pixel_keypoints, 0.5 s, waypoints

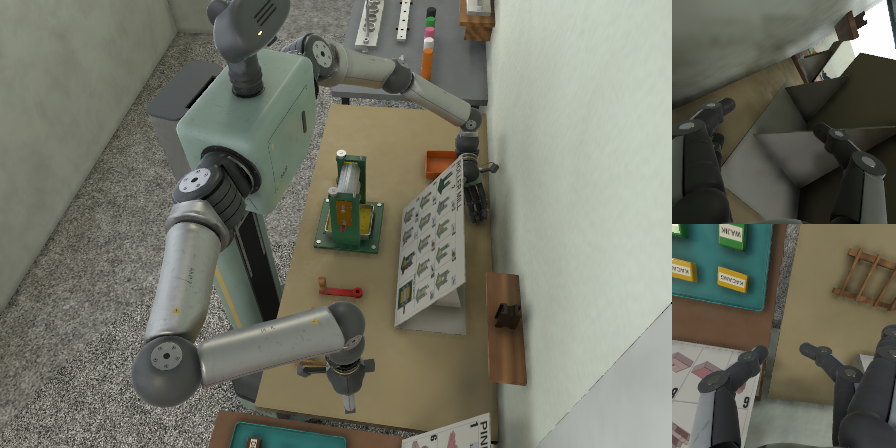R 24 357 1093, 5 62 78, -11 -77 62, 36, tips 0 -28 145, 23 102 129, 0 26 147, -23 102 129. L 399 -48 1531, -8 91 -40, -64 -36 -68, 118, tips 0 44 143, 23 -62 147, 0 -92 137, -23 -80 144. Base. Camera 1277, -5 -62 -78

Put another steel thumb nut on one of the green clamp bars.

R509713500t500500499i500500500m500500499r500500500 L629413512619449511640477515t500500500m500496496r500496497 B500500500
